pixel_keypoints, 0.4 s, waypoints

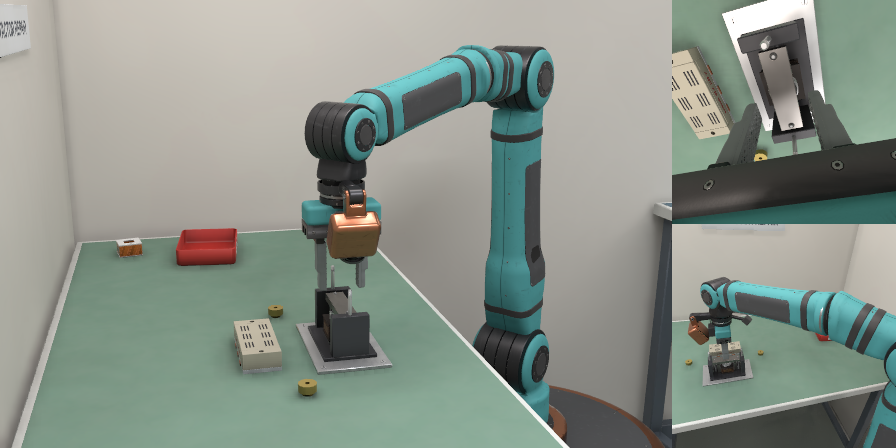R 8 84 1204, 0 97 26, 98 -6 21, 48. Camera 1359, 0 -97 -26

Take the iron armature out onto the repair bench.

R504496507482613507526608507
